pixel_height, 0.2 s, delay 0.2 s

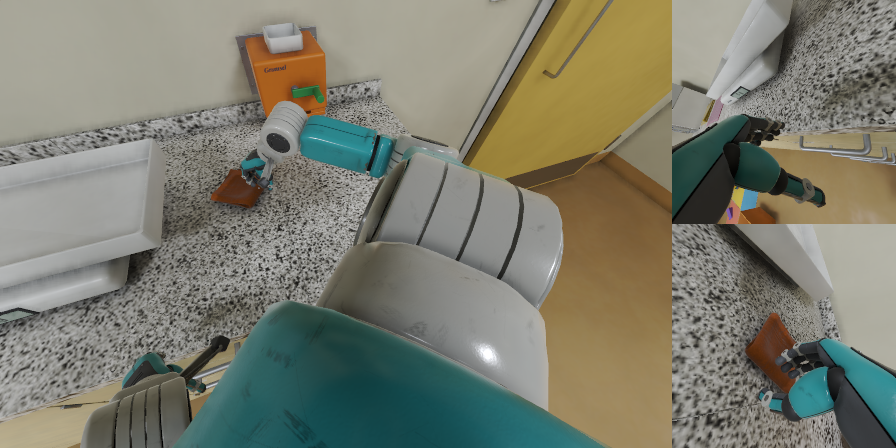R -152 369 337, 1 100 0, -93 1 36, 26, tips 10 13 81, 14 49 82, 3 49 82, -8 49 80, -19 50 72. L -213 384 10, 0 100 0, 90 0 -44, 63, tips 10 8 81, 14 -69 82, 3 -70 83, -8 -70 80, -19 -69 68. Camera 434, 0 84 55, 100 0 0

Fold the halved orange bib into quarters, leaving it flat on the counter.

R261187055500500500499t500500500i500500500m500500500r500500500l500500500 L181372041500500500500
